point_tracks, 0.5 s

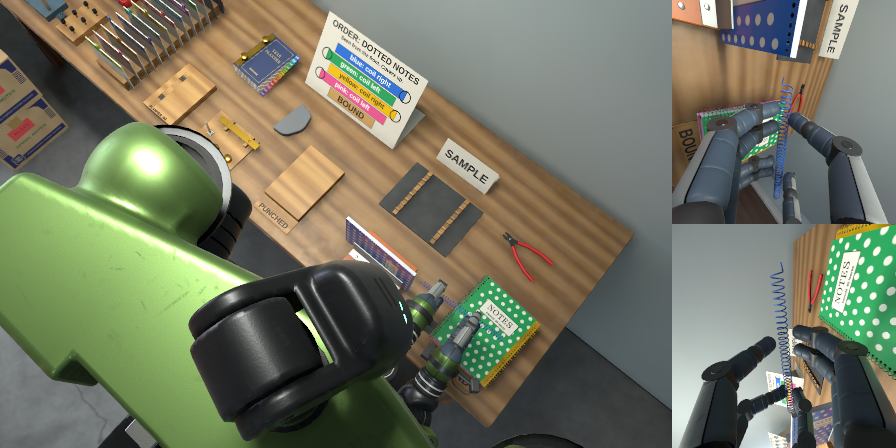R 286 205 1162, 61 -63 48, -10 54 83, 18, tips 0 -18 146, 12 18 147, -12 18 146. L 216 150 1185, 50 -26 83, 40 -78 -48, 8, tips 0 13 145, 12 -12 146, -12 -12 146. Base. Camera 1336, -1 -35 -94
0: (441.9, 363.8, 1.103)
1: (474.5, 317.2, 1.146)
2: (468.9, 324.5, 1.177)
3: (0.000, -0.018, 0.146)
4: (0.012, 0.018, 0.147)
5: (-0.012, 0.018, 0.146)
10: (414.7, 315.5, 1.086)
11: (439.3, 288.5, 1.179)
12: (432.8, 298.0, 1.192)
13: (0.000, 0.013, 0.145)
14: (0.012, -0.012, 0.146)
15: (-0.012, -0.012, 0.146)
base: (0.000, 0.000, 0.000)

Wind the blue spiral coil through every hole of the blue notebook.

0: (441.9, 363.8, 1.103)
1: (473.1, 318.9, 1.153)
2: (470.2, 322.7, 1.170)
3: (0.000, -0.005, 0.142)
4: (0.012, 0.008, 0.144)
5: (-0.012, 0.008, 0.144)
10: (414.5, 315.5, 1.086)
11: (438.2, 290.0, 1.181)
12: (433.6, 296.7, 1.190)
13: (0.000, 0.008, 0.143)
14: (0.012, -0.008, 0.144)
15: (-0.012, -0.007, 0.144)
